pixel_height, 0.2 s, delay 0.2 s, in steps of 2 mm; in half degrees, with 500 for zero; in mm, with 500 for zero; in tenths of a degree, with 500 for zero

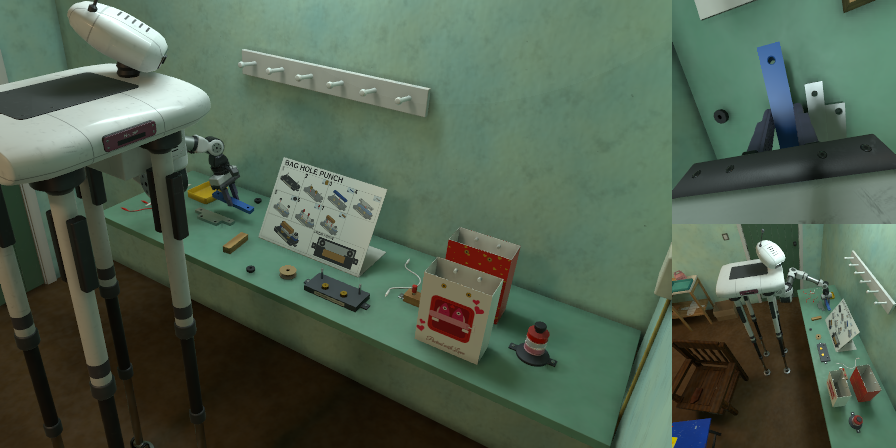R -343 1001 1894, 28 96 -1, -50 13 -86, 27. Base. Camera 1834, 2 50 87, 100 -4 0

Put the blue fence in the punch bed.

R238199443516505503473 B500500500
